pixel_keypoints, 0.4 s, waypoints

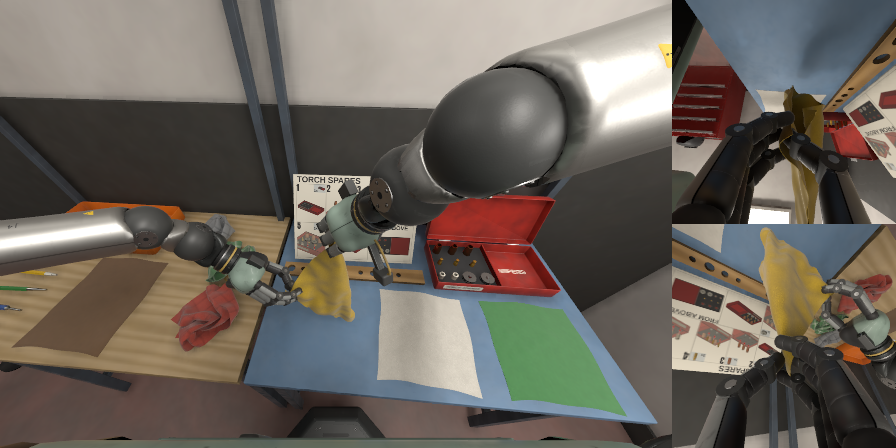R 3 24 430, -29 26 92, -86 34 -37, 0, tips 0 -8 145, 23 -1 145, 0 9 150, -23 -4 145. L -105 162 528, 75 55 36, 17 -70 70, 0, tips 0 6 146, 23 2 144, 0 -8 149, -23 2 144. Base. Head 0 45. Camera 673, 0 -71 -71

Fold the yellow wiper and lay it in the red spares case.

R521502478512528486502531494t500509495i500500500m500487495r500500500 L402561448449594473446607472t500488494i500501500m500513495r500501500 B500500500
